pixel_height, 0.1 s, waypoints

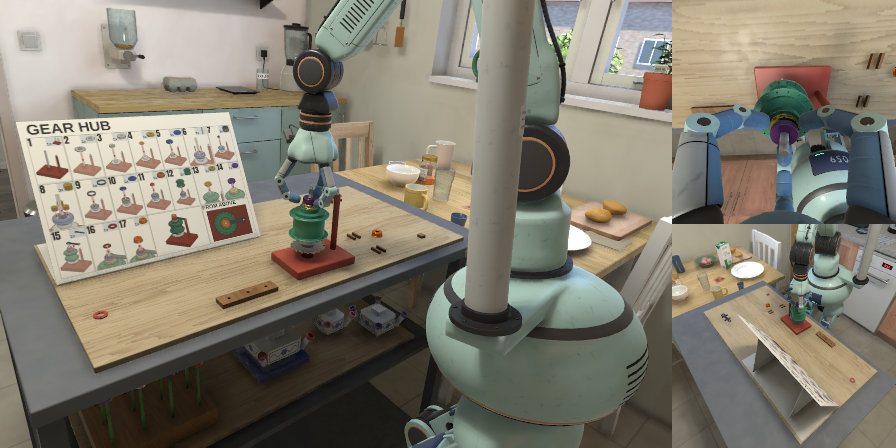R -27 317 854, -1 100 1, 99 1 12, 37, tips 0 -26 132, 23 13 132, -23 14 132. Base. Camera 466, 3 39 92, 100 -8 0

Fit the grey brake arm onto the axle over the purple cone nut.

R309199155500500500499t500500500i499500500m500500500 B500500500
